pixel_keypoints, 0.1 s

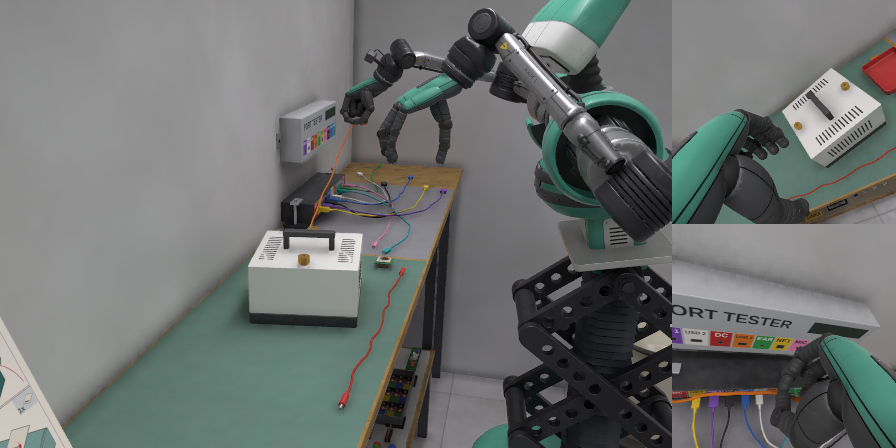R 47 -256 1800, -17 98 13, -74 -21 64, 0, tips 18 39 107, 20 52 109, 6 45 63, -10 43 56, -22 42 51. L 131 -113 1122, -1 95 30, 98 6 -17, 61, tips 15 -9 125, 21 -85 126, 4 -85 125, -12 -86 122, -27 -87 110. Base. Camera 538, 1 -95 -30

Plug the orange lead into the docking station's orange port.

R525284500t500507495i501492494m500500500r500500500l500500501 L583283500606397500554393501t500500500i500501500m500500500r500500500l500500500 B498496500
